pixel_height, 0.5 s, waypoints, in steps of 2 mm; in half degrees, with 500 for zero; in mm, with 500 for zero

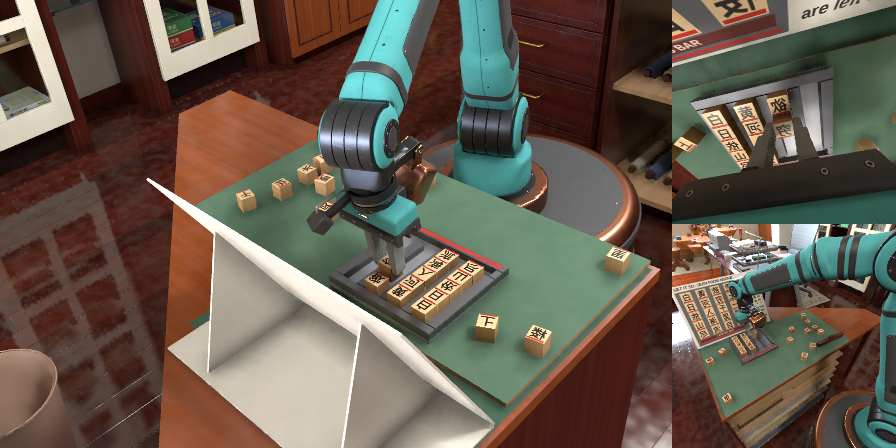R 14 656 823, 12 99 12, -70 0 72, 25. Camera 1430, -6 58 81, 100 9 0

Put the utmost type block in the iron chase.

R387268378500500500511
